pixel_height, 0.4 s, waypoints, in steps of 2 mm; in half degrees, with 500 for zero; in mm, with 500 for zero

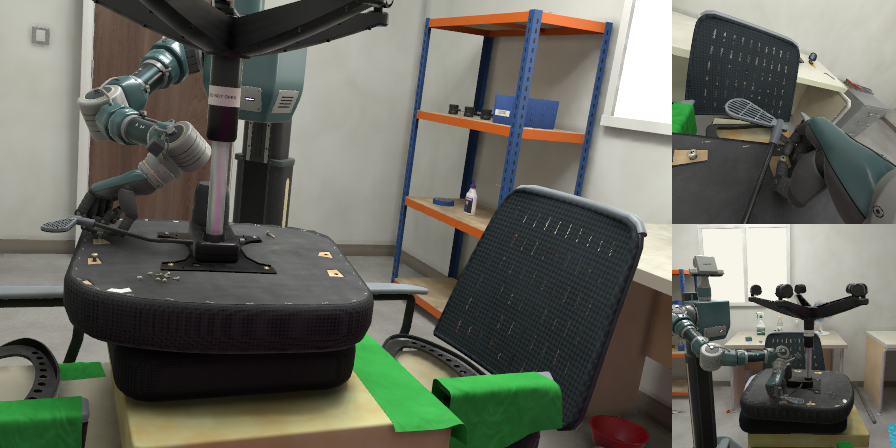R -385 320 1179, -12 95 -30, -99 -9 10, 3, tips 19 33 105, 18 59 108, 6 44 73, -10 40 66, -22 39 59. Camera 1144, 2 21 98, 99 -11 0

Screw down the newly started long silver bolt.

R098236412500500500497t490501500i509497500m500500500r500500499l500501499
